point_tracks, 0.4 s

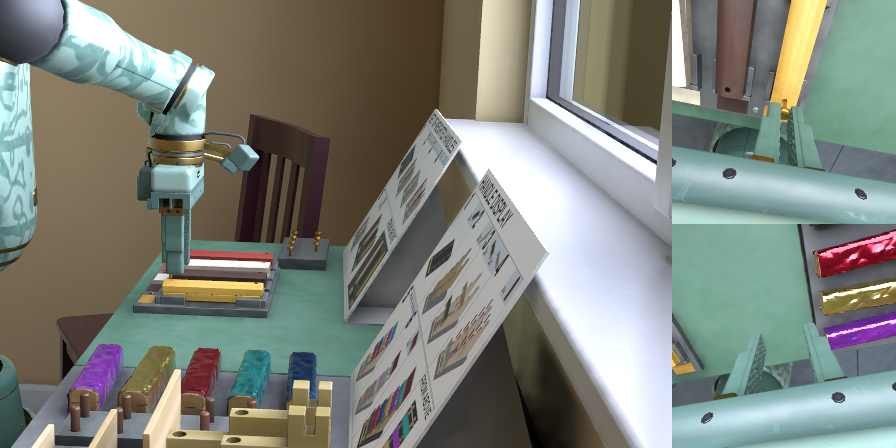R -194 43 1374, -3 98 21, -2 21 -98, 39. L -235 42 1594, -3 98 20, -2 20 -98, 9. Camera 460, 4 -98 -21
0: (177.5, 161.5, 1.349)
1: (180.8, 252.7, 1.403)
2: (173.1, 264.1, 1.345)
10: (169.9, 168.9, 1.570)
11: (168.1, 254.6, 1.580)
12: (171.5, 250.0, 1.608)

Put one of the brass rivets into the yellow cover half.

0: (177.7, 161.4, 1.350)
1: (181.0, 252.6, 1.403)
2: (173.3, 263.9, 1.346)
10: (168.8, 182.1, 1.574)
11: (167.6, 266.7, 1.589)
12: (169.9, 263.3, 1.608)
